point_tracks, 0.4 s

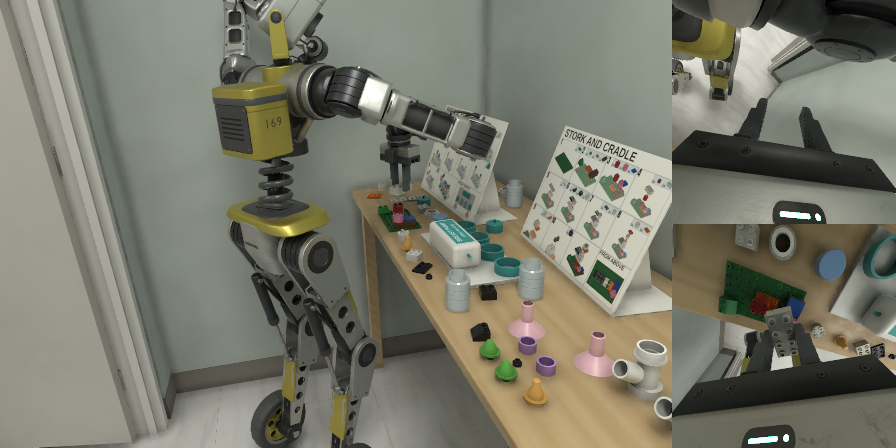R 187 -110 1429, 9 93 36, 65 22 -73, 30. L -172 -337 1477, -55 80 25, -59 -58 56, 46. Base. Camera 552, -9 -93 -36
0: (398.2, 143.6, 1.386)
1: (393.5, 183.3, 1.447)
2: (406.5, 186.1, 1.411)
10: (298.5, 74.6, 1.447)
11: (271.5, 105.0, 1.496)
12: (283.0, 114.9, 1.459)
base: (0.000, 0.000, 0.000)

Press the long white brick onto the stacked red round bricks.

0: (398.3, 143.6, 1.386)
1: (394.8, 183.5, 1.444)
2: (405.2, 185.9, 1.414)
10: (298.8, 74.6, 1.447)
11: (271.8, 104.9, 1.496)
12: (283.4, 114.9, 1.459)
base: (0.000, 0.000, 0.106)
